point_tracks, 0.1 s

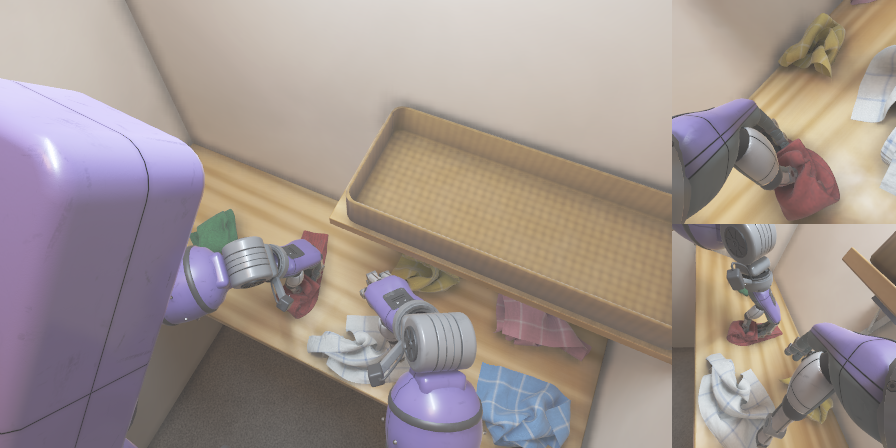R 76 158 809, 5 49 87, -40 -79 47, 96, tips 15 -12 123, 21 106 124, 4 107 125, -13 107 122. L -62 116 996, -2 56 83, -68 60 -42, 20, tips 15 -29 125, 21 -64 126, 4 -64 125, -12 -65 122. Base. Camera 1748, -5 -49 -87
0: (384.7, 293.5, 0.704)
1: (398.3, 353.6, 0.782)
2: (366.5, 290.2, 0.836)
3: (0.015, -0.012, 0.123)
4: (0.021, 0.106, 0.124)
5: (0.004, 0.107, 0.125)
6: (-0.013, 0.107, 0.122)
10: (301.5, 250.4, 0.896)
11: (296.5, 287.8, 0.987)
12: (310.8, 274.6, 1.004)
13: (0.015, -0.029, 0.125)
14: (0.021, -0.064, 0.126)
15: (0.004, -0.064, 0.125)
16: (-0.012, -0.065, 0.122)
base: (0.000, 0.000, 0.000)

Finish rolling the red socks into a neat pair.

0: (384.9, 293.5, 0.704)
1: (398.4, 353.6, 0.782)
2: (366.7, 290.2, 0.836)
5: (0.004, 0.106, 0.125)
10: (301.4, 250.9, 0.896)
11: (296.5, 288.5, 0.988)
12: (313.1, 272.9, 1.006)
13: (0.015, -0.024, 0.125)
14: (0.021, -0.069, 0.126)
15: (0.004, -0.069, 0.125)
16: (-0.012, -0.070, 0.122)
